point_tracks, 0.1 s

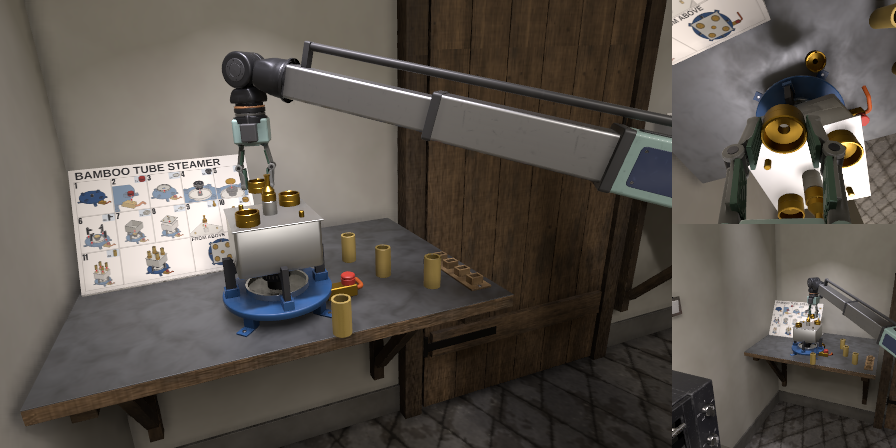R -169 -91 921, 5 95 31, 100 -5 1, 43. Base. Camera 430, -5 -95 -31
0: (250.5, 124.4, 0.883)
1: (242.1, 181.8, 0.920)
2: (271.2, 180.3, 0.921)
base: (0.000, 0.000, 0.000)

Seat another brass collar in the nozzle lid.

0: (235.5, 120.1, 0.829)
1: (229.6, 181.2, 0.866)
2: (255.7, 179.8, 0.867)
